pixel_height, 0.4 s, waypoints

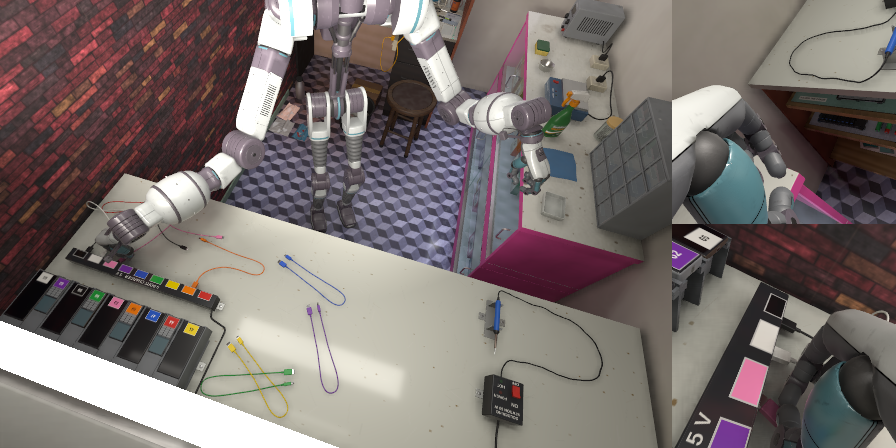R -689 1090 485, -4 99 -10, -91 0 41, 0, tips 24 49 133, 28 65 136, 9 55 86. L 676 900 690, 1 100 0, -55 1 84, 2, tips 24 -42 133, 27 -75 135, 9 -54 93. Base. Camera 1102, 4 86 50, 100 -5 0

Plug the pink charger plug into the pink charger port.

R122256012t500501499i501498499m500500500 L517185202500500500501t500500500i499500499m500500501 B500500500
